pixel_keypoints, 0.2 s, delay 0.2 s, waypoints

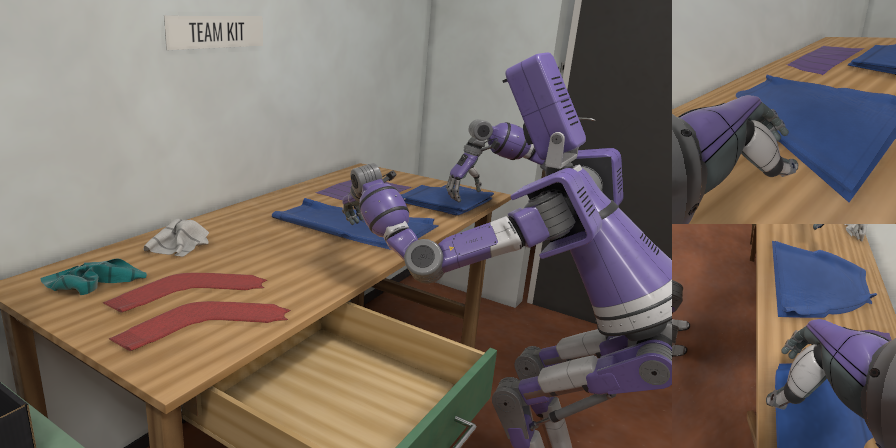R 460 -107 2043, 30 85 44, -89 41 -20, 69, tips 15 5 125, 21 89 125, 4 89 126, -13 89 121. L 87 -10 1773, 25 81 53, 54 34 -77, 42, tips 15 -19 124, 21 -75 125, 4 -75 125, -13 -75 121. Base. Camera 1491, 3 -94 -35

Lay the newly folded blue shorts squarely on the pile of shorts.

R623407500640446500620460501t500500500i500499500m500500500r500500500 L516419535530475531514468530t500501500i500500500m500499500r500501500 B500500500
